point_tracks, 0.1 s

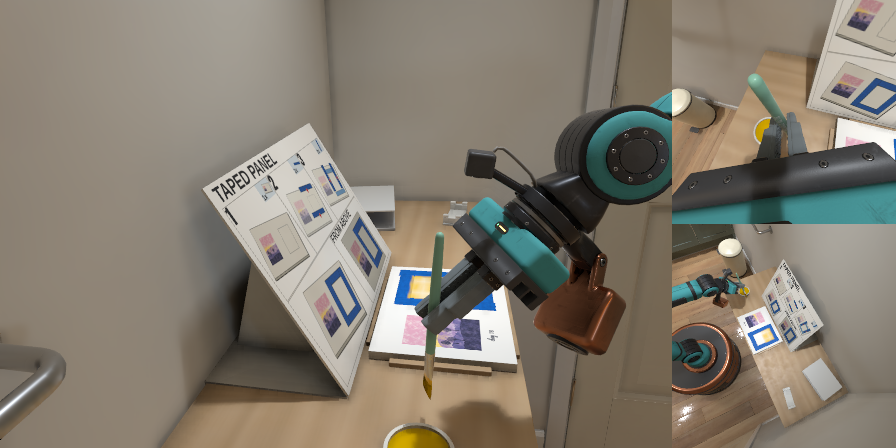R 97 90 486, -70 69 20, -20 -46 86, 10. Camera 409, -6 -93 -36
0: (525.1, 231.4, 0.462)
1: (437.9, 322.8, 0.473)
2: (426.6, 304.2, 0.499)

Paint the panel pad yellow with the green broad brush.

0: (523.3, 208.3, 0.518)
1: (440.6, 283.1, 0.546)
2: (436.1, 273.0, 0.564)
